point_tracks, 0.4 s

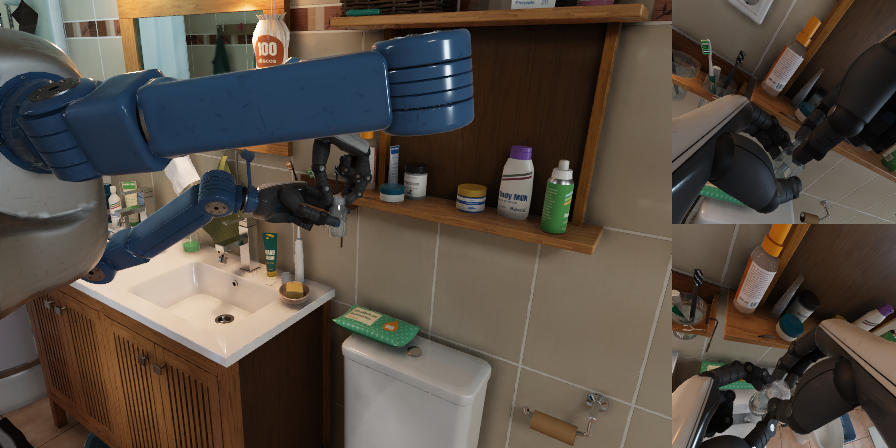R 6 -66 1084, -3 94 35, 91 -12 40, 24, tips 22 43 176, 34 88 178, 9 89 177, -15 61 79, -31 60 72. L 2 -17 1102, 88 44 -19, -34 31 -89, 34, tips 22 -39 176, 34 -94 177, 8 -95 177, -14 -61 80, -31 -59 73. Camera 1544, 1 -94 -33
0: (339.4, 142.0, 1.042)
1: (328.8, 195.0, 1.075)
2: (346.2, 193.2, 1.093)
3: (0.022, 0.043, 0.176)
4: (0.034, 0.088, 0.178)
5: (0.009, 0.089, 0.177)
6: (-0.015, 0.061, 0.079)
7: (-0.031, 0.060, 0.072)
10: (291.5, 194.0, 1.125)
11: (331.8, 219.4, 1.078)
12: (339.7, 212.6, 1.126)
13: (0.022, -0.039, 0.176)
14: (0.034, -0.094, 0.177)
15: (0.008, -0.095, 0.177)
16: (-0.014, -0.061, 0.080)
17: (-0.031, -0.059, 0.073)

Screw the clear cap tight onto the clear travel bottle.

0: (338.7, 142.0, 1.044)
1: (331.3, 194.3, 1.084)
2: (344.0, 194.2, 1.086)
3: (0.025, 0.070, 0.167)
4: (0.032, 0.074, 0.174)
5: (0.009, 0.076, 0.172)
10: (291.4, 193.8, 1.125)
11: (332.8, 218.2, 1.084)
12: (338.6, 213.3, 1.119)
13: (0.024, -0.061, 0.170)
14: (0.032, -0.083, 0.174)
15: (0.008, -0.083, 0.173)
17: (-0.030, -0.059, 0.073)
